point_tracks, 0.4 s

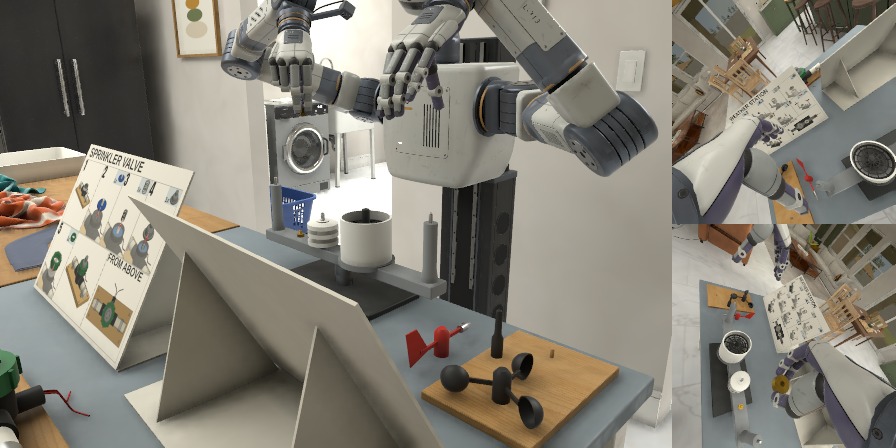R -60 -219 1016, 3 96 29, 0 29 -96, 23, tips 15 28 124, 24 65 125, 6 66 125, -10 43 55, -22 42 51. L 111 -171 793, 3 96 29, 74 -21 63, 96, tips 15 12 123, 21 -106 124, 4 -106 125, -13 -107 122, -28 -104 102. Camera 417, -3 -96 -29
0: (299.2, 36.1, 0.981)
1: (303.0, 103.6, 1.037)
2: (301.6, 105.7, 0.996)
3: (0.015, 0.028, 0.124)
4: (0.024, 0.065, 0.125)
5: (0.006, 0.066, 0.125)
6: (-0.010, 0.043, 0.055)
7: (-0.022, 0.042, 0.051)
10: (412.9, 15.7, 0.759)
11: (437.0, 101.4, 0.830)
12: (384.3, 107.7, 0.757)
13: (0.015, 0.012, 0.123)
14: (0.021, -0.106, 0.124)
15: (0.004, -0.106, 0.125)
16: (-0.013, -0.107, 0.122)
17: (-0.028, -0.104, 0.102)

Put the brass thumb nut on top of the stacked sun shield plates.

0: (315.3, 89.6, 0.975)
1: (317.2, 155.6, 1.022)
2: (318.4, 158.1, 0.996)
3: (0.016, 0.038, 0.121)
4: (0.023, 0.060, 0.124)
5: (0.006, 0.059, 0.123)
6: (-0.010, 0.042, 0.056)
7: (-0.021, 0.041, 0.051)
10: (412.7, 15.7, 0.759)
11: (436.7, 101.4, 0.831)
12: (384.0, 107.6, 0.757)
